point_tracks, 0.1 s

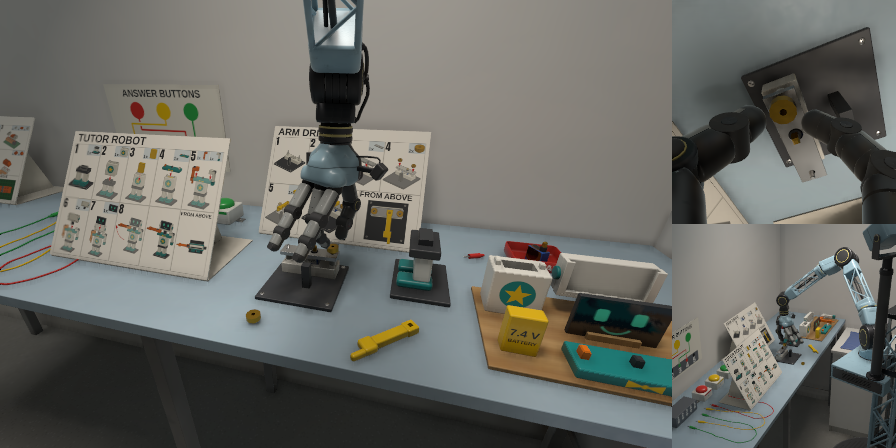R -6 19 613, -3 93 38, -61 28 -74, 27, tips 0 -26 176, 30 125 157, 0 24 178, -30 125 157. Base. Camera 369, 0 -91 -41
0: (333.6, 172.5, 0.568)
1: (339.4, 228.9, 0.630)
2: (324.5, 236.2, 0.595)
3: (0.000, -0.026, 0.176)
4: (0.030, 0.125, 0.157)
5: (0.000, 0.024, 0.178)
6: (-0.030, 0.125, 0.157)
base: (0.000, 0.000, 0.000)

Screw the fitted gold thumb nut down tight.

0: (333.6, 172.5, 0.567)
1: (339.3, 228.8, 0.631)
2: (324.3, 236.3, 0.596)
4: (0.030, 0.125, 0.156)
6: (-0.030, 0.124, 0.157)
